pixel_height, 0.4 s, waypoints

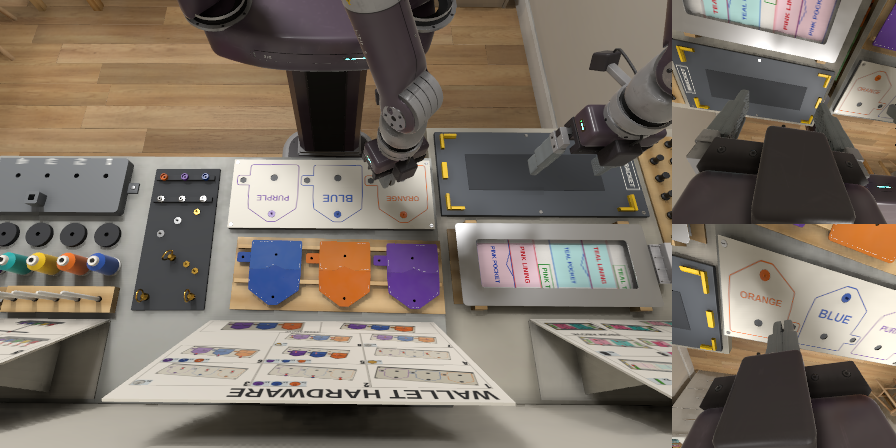R 95 604 297, -1 100 0, -91 -1 -41, 3. L 374 505 272, 0 100 0, -100 0 1, 94. Base. Camera 682, 0 95 32, 100 0 0

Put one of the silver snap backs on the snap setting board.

R405174044500500499497 L567164177500500500500 B500500500
